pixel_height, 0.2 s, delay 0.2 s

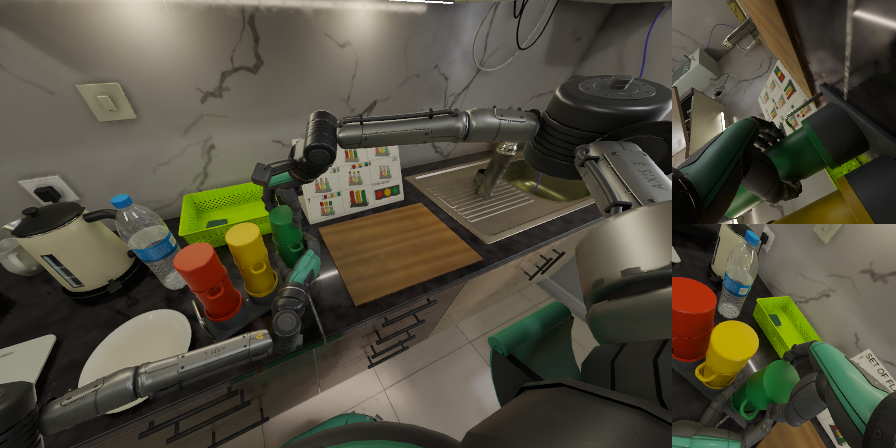R -109 327 389, 0 100 -2, -77 2 64, 60, tips 16 11 125, 25 86 125, 6 86 125, -10 40 61, -21 40 55. L -109 437 384, -57 9 82, -82 -1 -57, 61, tips 15 -9 124, 21 -85 125, 4 -85 125, -12 -85 122, -27 -85 109. Base. Head -23 40. Camera 553, 1 67 74, 100 -1 0

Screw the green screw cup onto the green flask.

R284215225500601498487t499507500i499495500m500495500r500501497l500501497 L290249115500500500485t501469495i499516499m500509499r500504500l500504501 B500500500
